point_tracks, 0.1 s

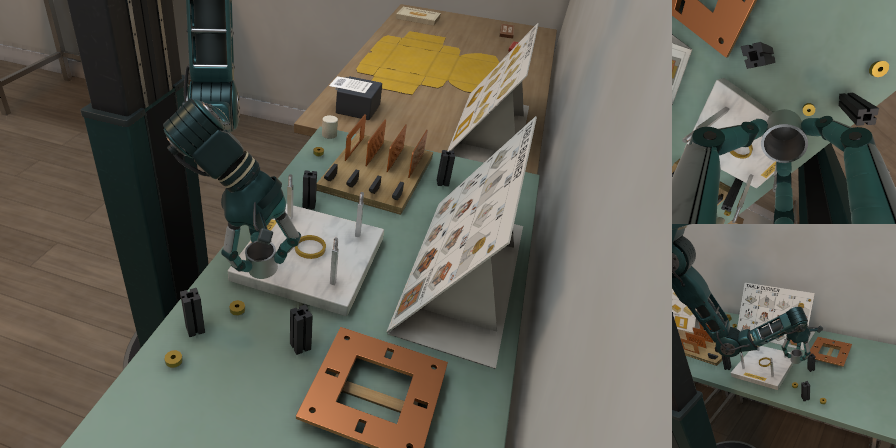R -123 48 930, 2 73 68, -98 -13 17, 44, tips 0 -30 152, 27 15 152, -26 15 152. Base. Camera 768, 5 -78 -62
0: (251.4, 195.9, 0.848)
1: (278.6, 254.9, 0.924)
2: (241.5, 249.3, 0.935)
3: (0.000, -0.030, 0.152)
4: (0.027, 0.015, 0.152)
5: (-0.026, 0.015, 0.152)
base: (0.000, 0.000, 0.000)

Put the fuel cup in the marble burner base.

0: (282.0, 173.4, 0.894)
1: (295.5, 233.6, 0.968)
2: (267.2, 230.1, 0.970)
3: (0.000, -0.014, 0.147)
4: (0.005, 0.003, 0.143)
5: (-0.005, 0.003, 0.143)
